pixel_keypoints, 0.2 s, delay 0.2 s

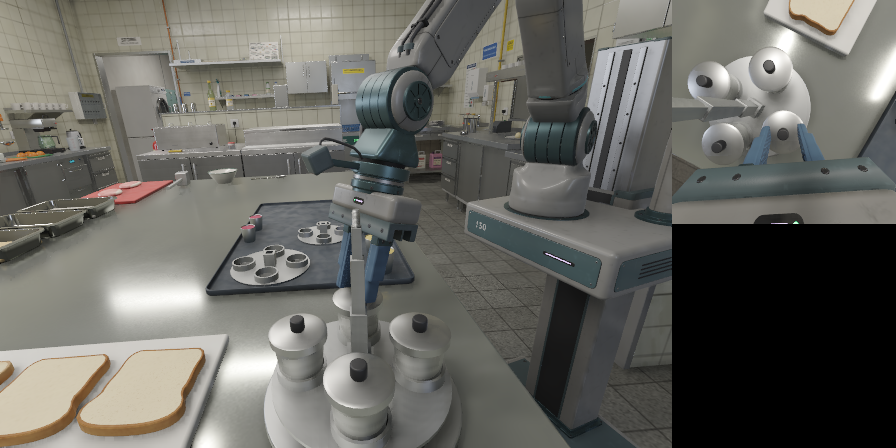R 26 77 411, -18 97 16, -58 -24 78, 37. Camera 1170, -5 -94 -33

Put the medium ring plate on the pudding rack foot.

R537426491532580491504557491
